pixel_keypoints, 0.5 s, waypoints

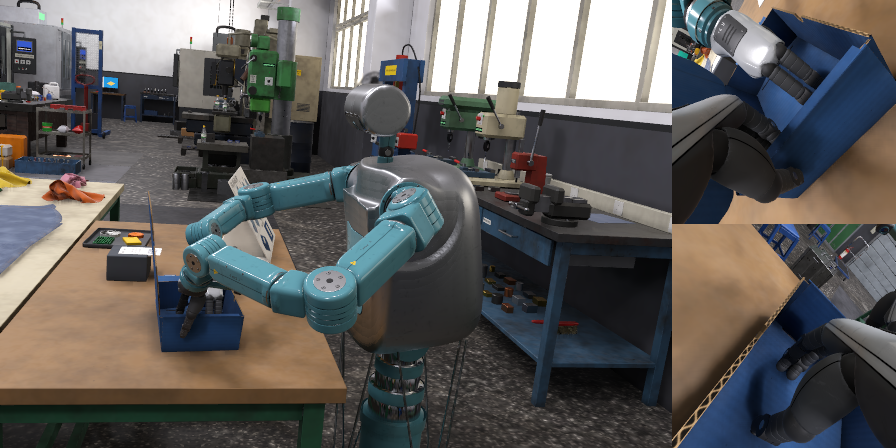R -292 237 1503, -9 98 19, 29 21 -93, 54, tips 16 11 124, 21 80 125, 4 81 125. L -326 226 1380, -29 95 13, 31 22 -93, 6, tips 15 -36 123, 21 -57 124, 4 -57 123. Base. Camera 577, 9 -98 -20

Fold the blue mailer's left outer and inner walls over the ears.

R378582503373649500377664504t499504500i499498500m500499500 L362577500348659497347650503t500503499i500496500m500496500 B500500500
